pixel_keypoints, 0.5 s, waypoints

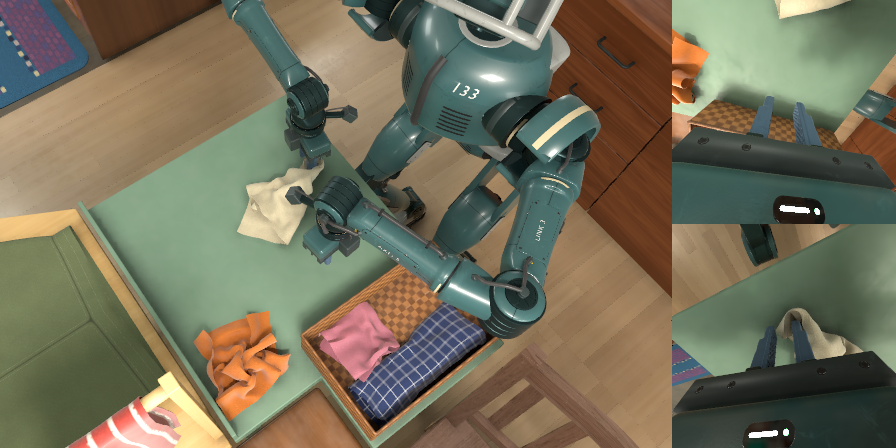R -59 -140 1367, -4 42 91, 46 81 -36, 23. L -4 50 1192, -4 41 91, 73 -61 30, 29. Base. Camera 1212, 4 -42 -91

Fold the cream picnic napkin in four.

R471330473466367477477394474
